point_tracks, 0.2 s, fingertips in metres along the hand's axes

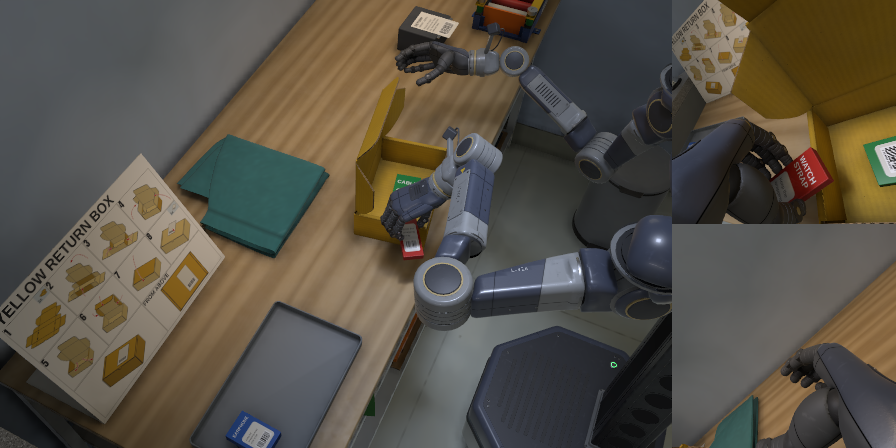R 175 -360 1557, -86 49 -13, -47 -69 54, 75, tips 15 2 125, 21 92 126, 4 91 125, -12 92 122, -27 90 109. L 146 -1 1385, 0 61 79, 100 -6 4, 37, tips 16 -17 124, 21 -69 126, 4 -69 125, -13 -66 121, -28 -63 109. Base. Camera 2008, -1 -61 -79
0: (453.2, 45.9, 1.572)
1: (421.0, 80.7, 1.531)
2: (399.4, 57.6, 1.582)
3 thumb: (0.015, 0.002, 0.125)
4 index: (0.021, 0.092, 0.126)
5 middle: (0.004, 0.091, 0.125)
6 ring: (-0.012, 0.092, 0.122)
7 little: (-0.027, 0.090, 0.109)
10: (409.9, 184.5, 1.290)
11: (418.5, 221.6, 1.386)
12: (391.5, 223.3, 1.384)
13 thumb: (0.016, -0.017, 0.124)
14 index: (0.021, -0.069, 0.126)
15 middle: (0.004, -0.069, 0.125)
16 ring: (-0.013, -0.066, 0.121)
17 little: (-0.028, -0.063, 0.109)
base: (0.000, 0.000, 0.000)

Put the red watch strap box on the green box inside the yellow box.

0: (453.1, 45.9, 1.573)
1: (421.0, 80.7, 1.531)
2: (399.3, 57.6, 1.582)
4 index: (0.021, 0.091, 0.125)
7 little: (-0.028, 0.094, 0.107)
10: (417.2, 171.5, 1.309)
11: (422.1, 210.1, 1.403)
12: (402.2, 209.3, 1.405)
13 thumb: (0.016, -0.033, 0.121)
14 index: (0.021, -0.058, 0.123)
15 middle: (0.004, -0.063, 0.123)
17 little: (-0.028, -0.064, 0.109)
